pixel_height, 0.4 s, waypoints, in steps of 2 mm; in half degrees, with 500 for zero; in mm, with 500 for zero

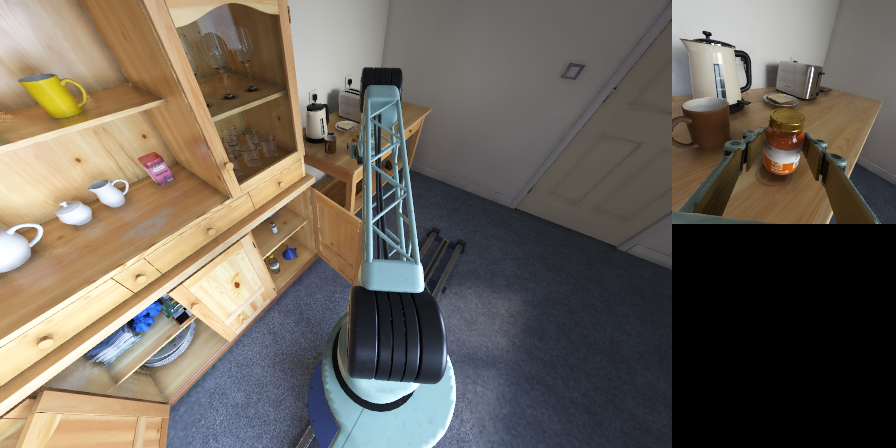R 131 735 1341, -5 34 94, 100 0 6, 70. Camera 1584, 0 74 67, 100 0 0

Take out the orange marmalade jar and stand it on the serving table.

R355146420500500500490
